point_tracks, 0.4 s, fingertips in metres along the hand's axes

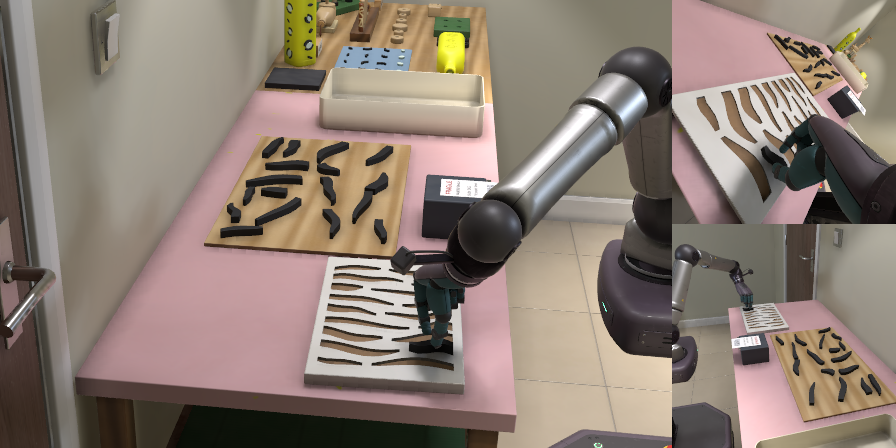R 133 151 1397, -1 90 43, -32 -41 85, 8, tips 15 31 124, 15 63 125, 7 44 65, -10 42 58, -22 41 53. Base. Camera 774, 2 -91 -42
0: (435.3, 254.7, 1.346)
1: (434.8, 336.4, 1.385)
2: (426.6, 326.2, 1.410)
3 thumb: (0.015, 0.031, 0.124)
4 index: (0.015, 0.063, 0.125)
5 middle: (0.007, 0.044, 0.065)
6 ring: (-0.010, 0.042, 0.058)
7 little: (-0.022, 0.041, 0.053)
base: (0.000, 0.000, 0.000)

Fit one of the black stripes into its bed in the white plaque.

0: (437.3, 252.4, 1.345)
1: (440.5, 332.2, 1.389)
2: (424.6, 326.9, 1.402)
3 thumb: (0.015, 0.032, 0.125)
4 index: (0.015, 0.060, 0.125)
5 middle: (0.007, 0.044, 0.074)
6 ring: (-0.010, 0.040, 0.065)
7 little: (-0.021, 0.039, 0.059)
